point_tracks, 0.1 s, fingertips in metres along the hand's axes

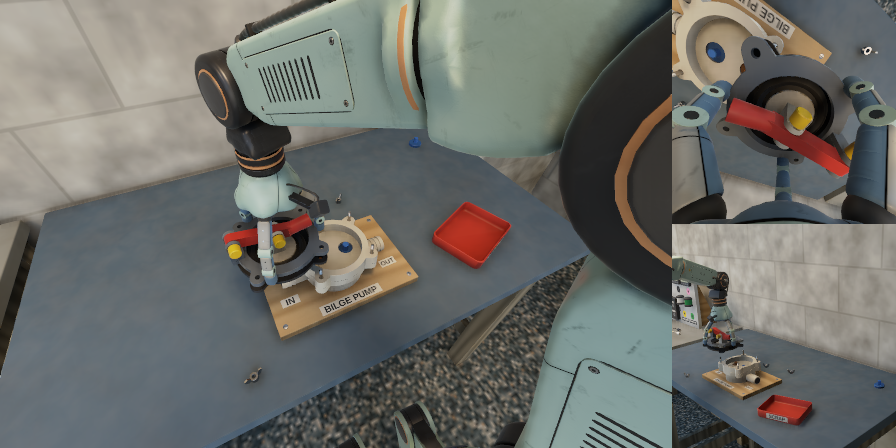R -94 22 501, 1 68 74, -90 33 -29, 133, tips 0 -70 148, 67 36 147, -67 37 147. Base. Camera 546, 0 -68 -73
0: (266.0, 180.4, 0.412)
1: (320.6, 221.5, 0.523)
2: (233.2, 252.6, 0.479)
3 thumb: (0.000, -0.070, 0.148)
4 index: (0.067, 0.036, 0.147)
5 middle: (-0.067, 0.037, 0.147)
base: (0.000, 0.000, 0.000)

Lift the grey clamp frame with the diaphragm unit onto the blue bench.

0: (232.3, 199.0, 0.409)
1: (290.0, 238.4, 0.517)
2: (207.8, 267.5, 0.476)
3 thumb: (0.000, -0.057, 0.150)
4 index: (0.042, 0.026, 0.151)
5 middle: (-0.043, 0.027, 0.151)
